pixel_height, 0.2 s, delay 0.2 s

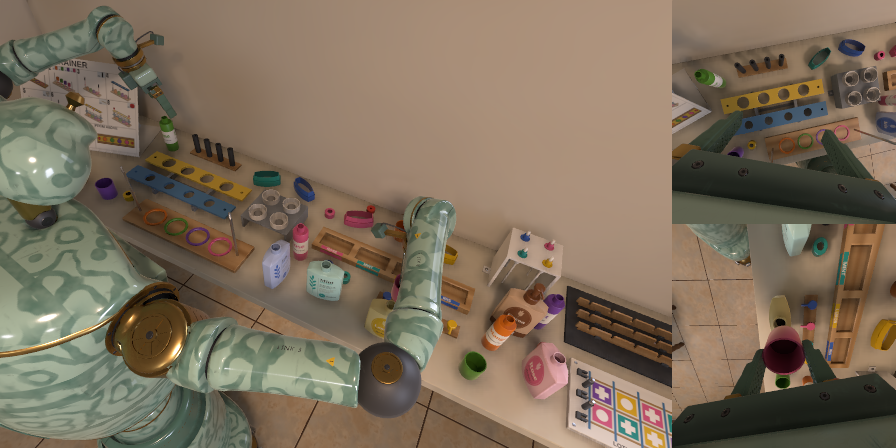R 206 685 452, 1 100 0, 23 0 97, 50. L -428 570 923, 23 95 19, 64 0 -77, 110. Base. Camera 902, 6 74 67, 100 -8 0

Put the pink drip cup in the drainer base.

R356258230500506502497 L160101332500500500500 B500500500
